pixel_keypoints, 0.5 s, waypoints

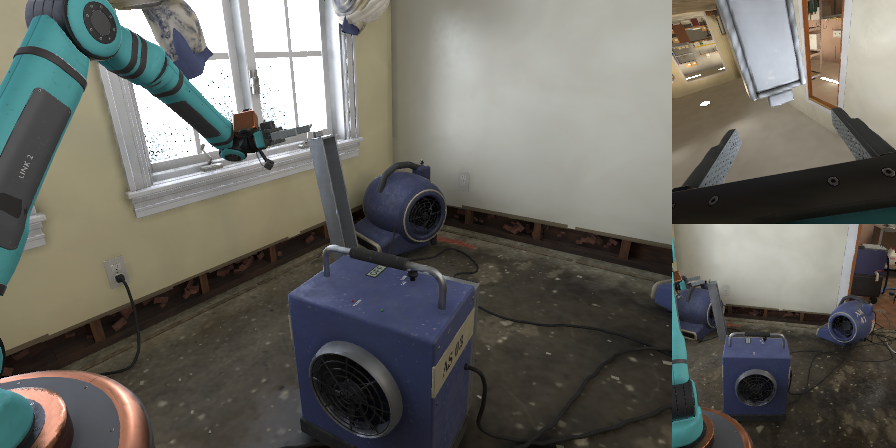R -107 -273 1181, 94 -13 -31, 26 -30 92, 103. Camera 983, -6 -93 -35

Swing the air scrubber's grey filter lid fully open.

R412361504437351500455346507
